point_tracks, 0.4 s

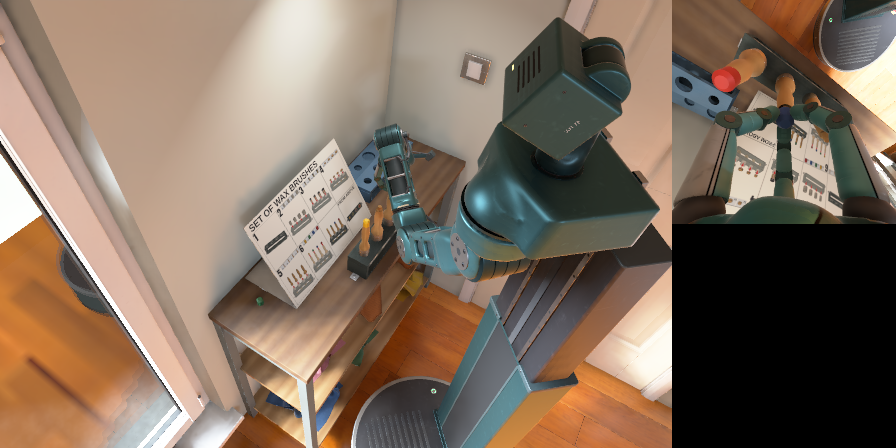R 163 -106 1408, 0 64 77, -48 68 -56, 14, tips 0 -15 151, 15 9 151, -13 7 151. Base. Camera 1233, 1 -64 -77
0: (395.9, 155.0, 1.315)
1: (394.2, 182.3, 1.417)
2: (389.2, 189.9, 1.398)
3: (0.000, -0.015, 0.151)
4: (0.015, 0.009, 0.151)
5: (-0.013, 0.007, 0.151)
base: (0.000, 0.000, 0.000)

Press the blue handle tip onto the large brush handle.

0: (395.4, 159.2, 1.326)
1: (392.8, 187.4, 1.424)
2: (389.8, 191.9, 1.413)
3: (0.000, 0.003, 0.141)
4: (-0.009, -0.005, 0.135)
5: (0.012, -0.007, 0.134)
